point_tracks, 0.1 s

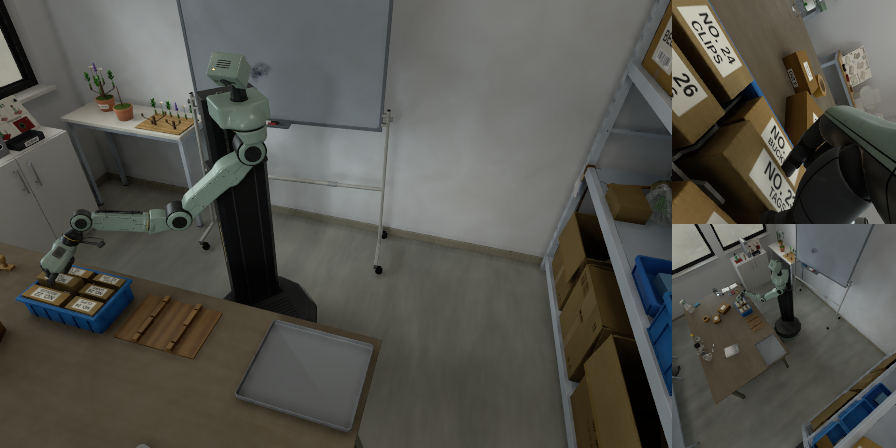R -1080 207 1643, -46 60 66, -29 60 -75, 28, tips 20 24 149, 20 87 150, 8 54 76, -13 52 67. Base. Camera 1334, 2 -79 -62
0: (59.0, 259.4, 1.564)
1: (62.8, 271.8, 1.661)
2: (53.3, 280.3, 1.626)
3: (0.020, 0.024, 0.149)
4: (0.020, 0.087, 0.150)
5: (0.008, 0.054, 0.076)
6: (-0.013, 0.052, 0.067)
base: (0.000, 0.000, 0.000)

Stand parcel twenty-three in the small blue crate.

0: (60.9, 262.3, 1.574)
1: (63.0, 275.9, 1.665)
2: (56.6, 281.6, 1.641)
3: (0.020, 0.038, 0.145)
4: (0.022, 0.072, 0.147)
